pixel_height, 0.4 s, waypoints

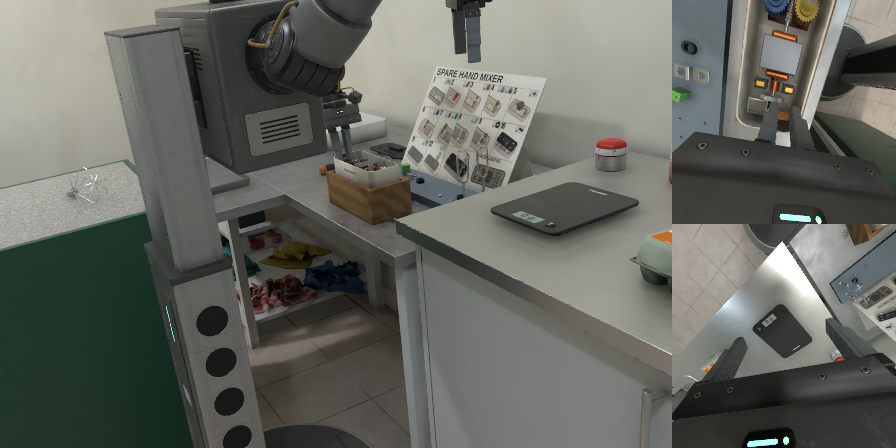R 210 169 1192, 0 100 0, -2 0 100, 110. L -31 443 1597, 10 98 -19, -88 -1 -47, 17. Base. Camera 568, -4 36 93, 99 12 0

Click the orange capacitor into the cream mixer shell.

R466050399 L344159115500500500483
